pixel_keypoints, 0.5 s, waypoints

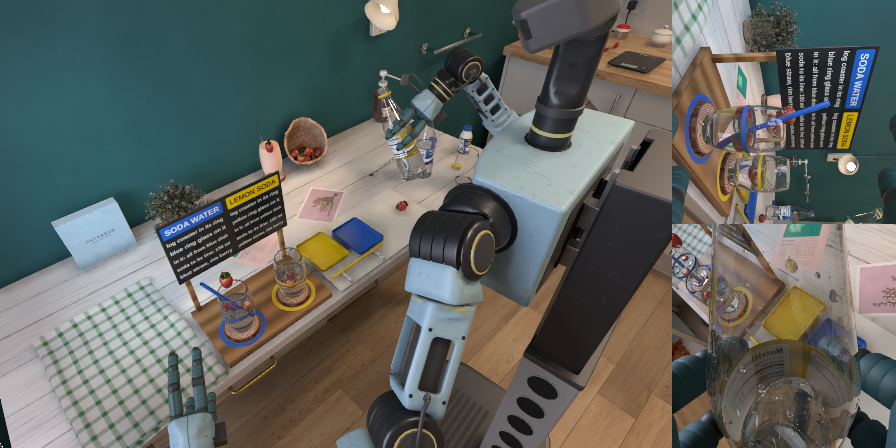R 146 -210 994, -65 67 34, 11 -36 92, 36, tips 18 -27 130, 19 26 130, -19 31 131, -19 -31 131. L -248 274 704, -28 -57 78, -1 -81 -59, 112, tips 19 66 131, 19 -66 131, -19 -66 131, -19 66 131. Base. Camera 823, -4 -76 -65

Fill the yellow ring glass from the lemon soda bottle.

R621251554582302591586295570t500512497i500480494m500474493r500525493 L358835500349698500365764500 B500500500
